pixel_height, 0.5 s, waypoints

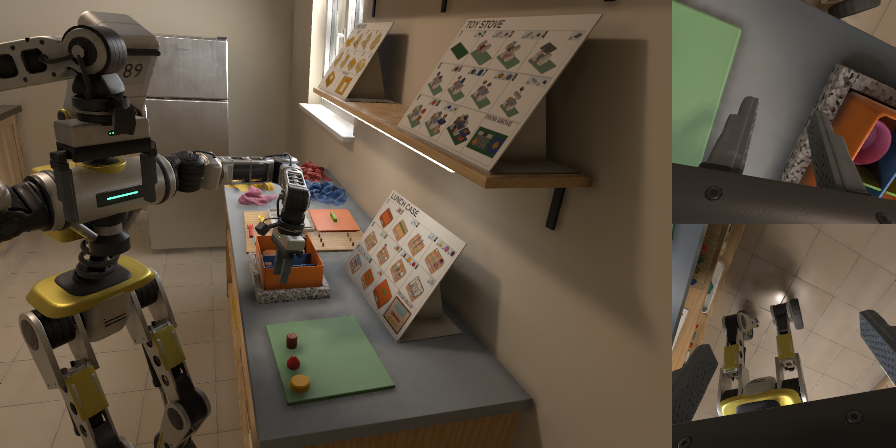R -310 244 638, 0 100 0, -57 0 -82, 110. L -105 579 1072, -15 99 -7, -43 0 90, 40. Base. Camera 697, 3 37 93, 100 -7 0

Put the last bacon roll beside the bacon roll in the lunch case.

R112202453500500500500 L291324070509485483500
